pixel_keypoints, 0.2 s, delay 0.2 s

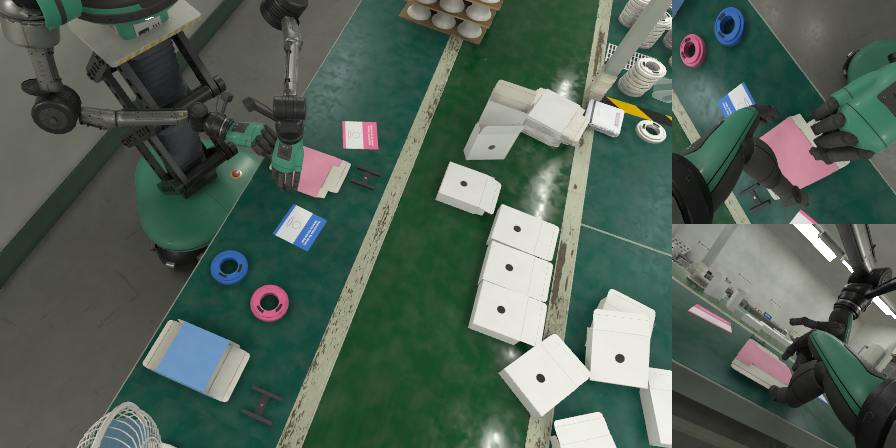R -160 -194 1261, 62 57 53, 72 -13 -69, 30, tips 15 16 125, 15 78 126, 6 43 74, -10 41 66, -22 39 60. L -117 -167 1206, 17 -5 98, 34 -93 -11, 96, tips 15 23 117, 21 -116 118, 4 -117 119, -13 -117 115, -28 -114 95. Base. Camera 1039, 6 -50 -86

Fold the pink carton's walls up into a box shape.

R419348489444396490456390490t499500500i500500500m500500500r500500500l501500500 L441402512462377511447439511t500500500i500500501m500500500r500500500l500500500 B500500500
